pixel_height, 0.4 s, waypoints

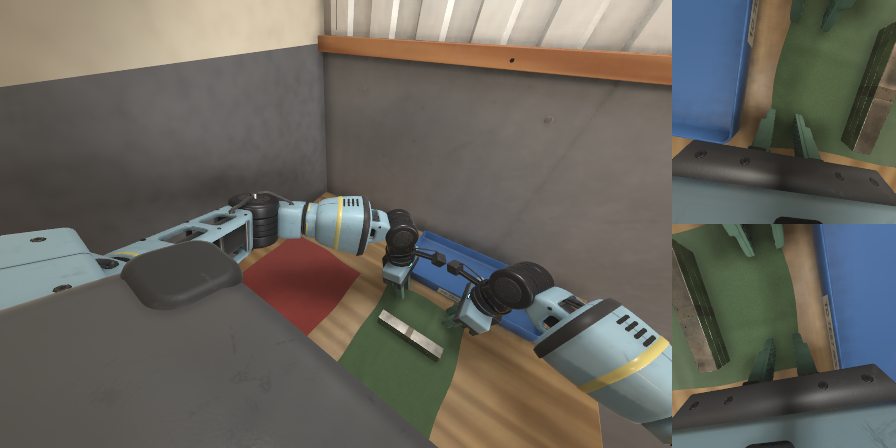R 281 550 246, -20 97 15, 60 0 80, 25. L 182 553 325, 20 97 -14, -60 1 -80, 25. Base. Camera 568, 0 69 73, 100 0 0

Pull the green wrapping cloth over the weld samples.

R448316014 L402290011 B500500500
